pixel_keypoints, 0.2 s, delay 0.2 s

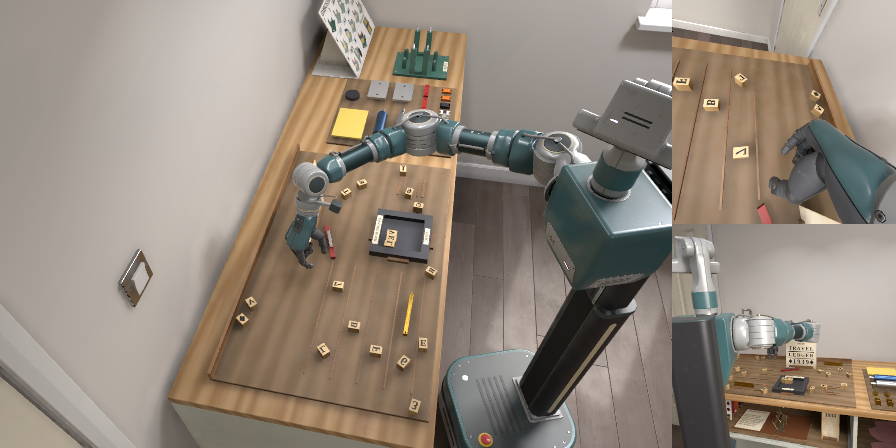R -51 88 1361, 36 60 71, -66 70 -25, 23, tips 15 21 124, 15 73 125, 6 43 74, -10 40 66, -21 39 60. Base. Camera 2030, -2 -66 -75

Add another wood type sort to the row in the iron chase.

R442511502462564481449569490t500500500i500500500m500500500r500500500l500500500 B500500500
